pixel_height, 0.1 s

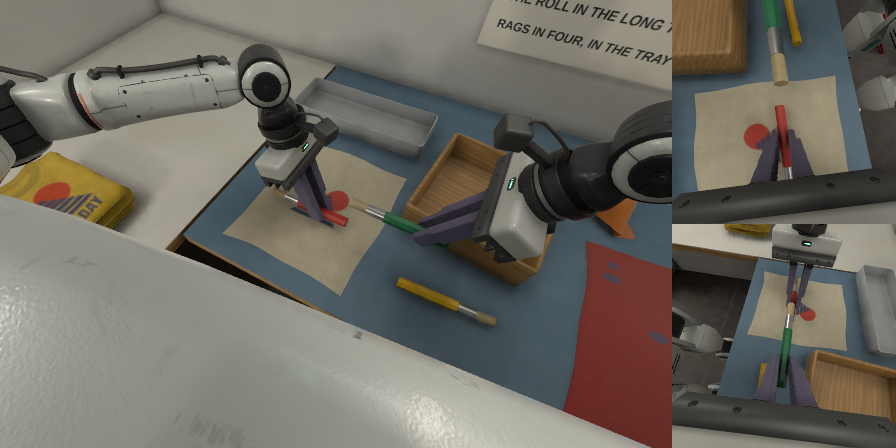R 135 388 229, -45 86 24, 47 0 88, 17. L -32 474 329, 23 97 -12, -47 0 -88, 17. Base. Head 22 58. Camera 509, 0 85 53, 100 0 0

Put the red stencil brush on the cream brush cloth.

R417232117500500500497 L318211026500500500497 B500500500
